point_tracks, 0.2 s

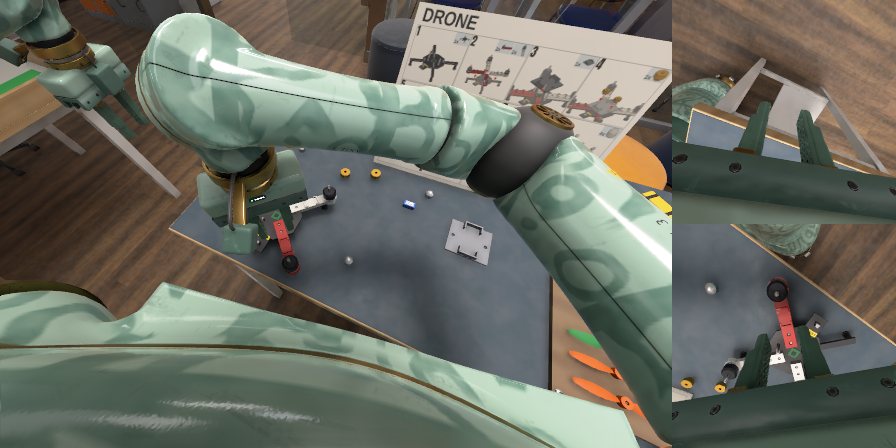R -95 3 350, 0 48 88, -93 32 -17, 31. L -418 -204 463, 0 47 88, 22 -86 46, 31. Base. Head 14 62. Camera 433, 0 -47 -88
0: (247.9, 173.4, 0.244)
1: (289.9, 219.9, 0.354)
2: (258.0, 230.4, 0.345)
10: (72.7, 59.6, 0.357)
11: (140.4, 116.3, 0.475)
12: (124.8, 132.6, 0.451)
base: (0.000, 0.000, 0.000)
head: (0.249, 1.078)

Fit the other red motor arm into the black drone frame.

0: (247.9, 173.5, 0.245)
1: (289.9, 219.9, 0.355)
2: (258.0, 230.5, 0.346)
10: (72.5, 59.6, 0.357)
11: (140.2, 116.3, 0.475)
12: (124.6, 132.7, 0.451)
base: (0.000, 0.008, 0.035)
